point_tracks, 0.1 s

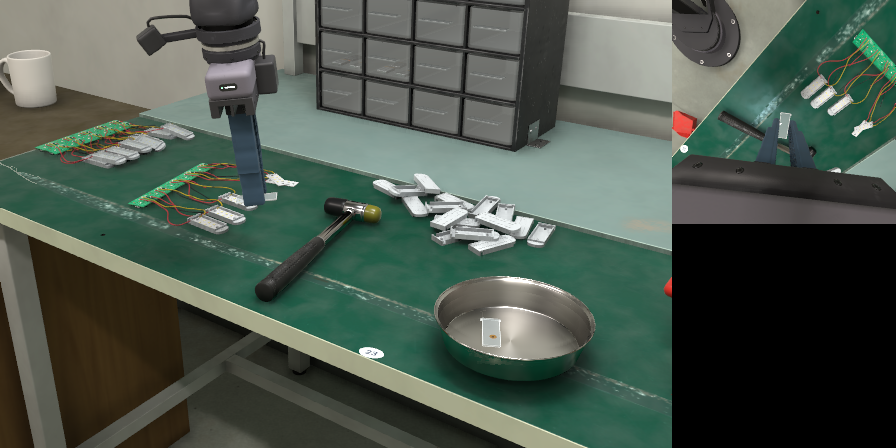R -97 -41 961, 10 87 48, -1 -48 87, 17. Camera 443, 0 -91 -42
0: (238.0, 93.5, 0.903)
1: (252.2, 195.8, 0.945)
2: (254.7, 182.0, 0.977)

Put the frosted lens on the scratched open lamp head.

0: (216.6, 95.4, 0.919)
1: (229.8, 194.3, 0.967)
2: (239.3, 181.3, 0.994)
